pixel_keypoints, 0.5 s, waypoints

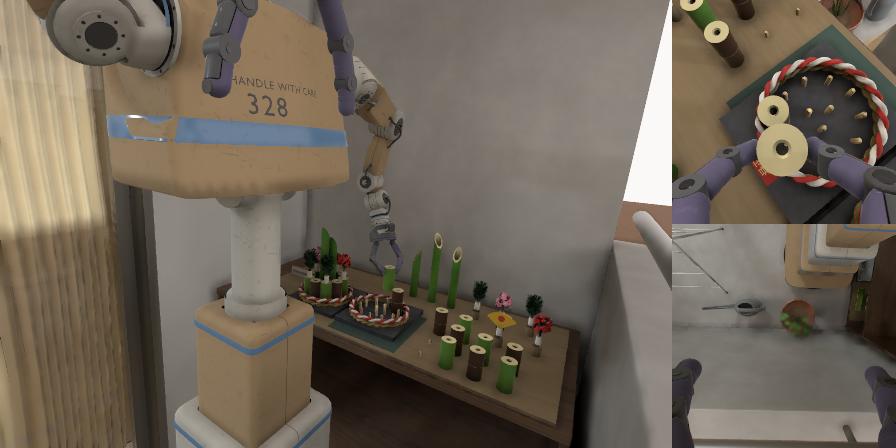R -33 -108 293, -5 97 23, 59 -16 80, 126, tips 0 -74 146, 0 74 147. L 172 149 1178, 14 96 -23, -94 7 -32, 29, tips 0 23 146, 0 -23 146. Base. Camera 560, 5 -97 -23

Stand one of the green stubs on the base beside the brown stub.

R464095499383276499510315499 L545534505547588508556587504t500492497i500513496 B500500500
